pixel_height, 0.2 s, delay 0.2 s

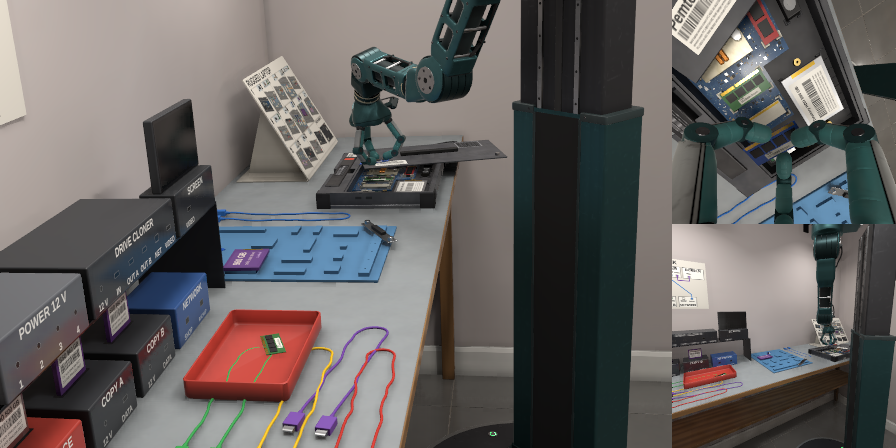R 70 519 2004, 16 99 -5, 30 -10 -95, 27, tips 0 -24 136, 15 9 134, -20 12 136. Base. Camera 602, -2 31 95, 100 6 0

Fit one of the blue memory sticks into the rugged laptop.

R382178037501500501485t500503498i500500500m505496497 B500500500
